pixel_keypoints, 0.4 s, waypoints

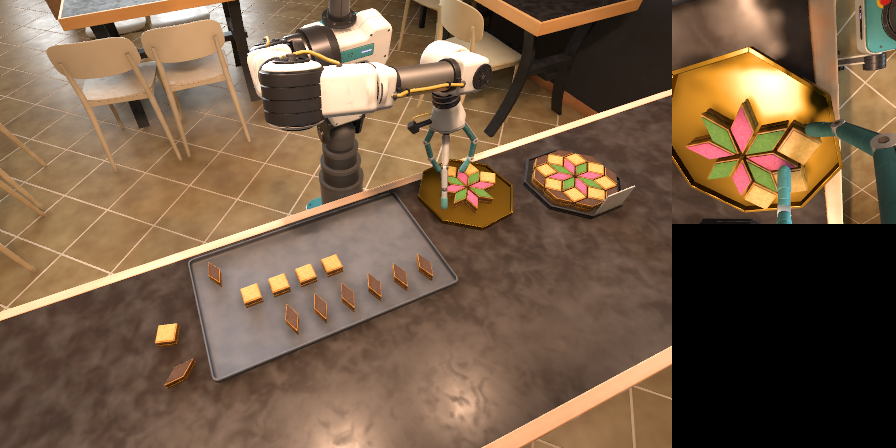R 292 -131 995, 25 67 70, 27 -74 61, 122, tips 0 -138 177, 29 16 200, -27 16 200. Base. Camera 721, -4 -64 -77

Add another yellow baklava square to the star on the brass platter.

R606352457607443461610386464t500501500i500500500m500500501 B500500500
